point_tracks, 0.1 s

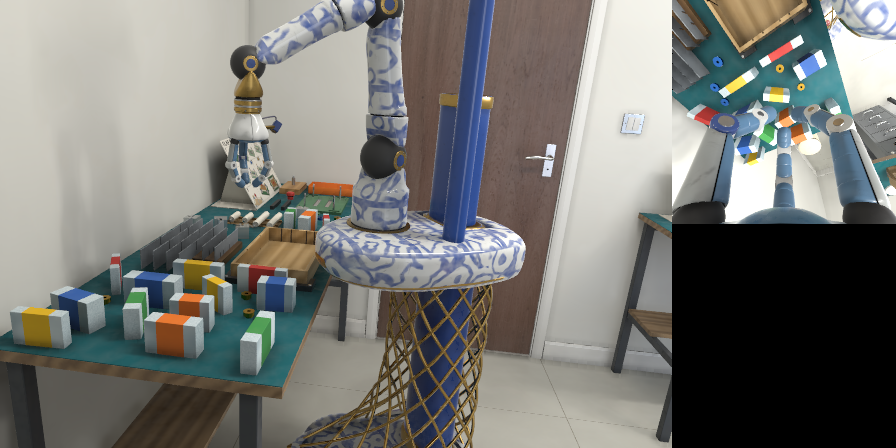R -199 -99 1159, -5 96 28, 38 28 -88, 21, tips 0 -19 147, 16 9 146, -16 9 146. Base. Camera 1342, 5 -96 -28
0: (246.8, 125.2, 1.125)
1: (244.5, 177.4, 1.177)
2: (248.8, 181.1, 1.141)
3: (0.000, -0.019, 0.147)
4: (0.016, 0.009, 0.146)
5: (-0.016, 0.009, 0.146)
base: (0.000, 0.000, 0.000)

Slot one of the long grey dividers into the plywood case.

0: (247.3, 125.2, 1.125)
1: (244.9, 177.3, 1.177)
2: (249.2, 181.1, 1.140)
4: (0.016, 0.010, 0.146)
base: (0.013, -0.011, 0.049)
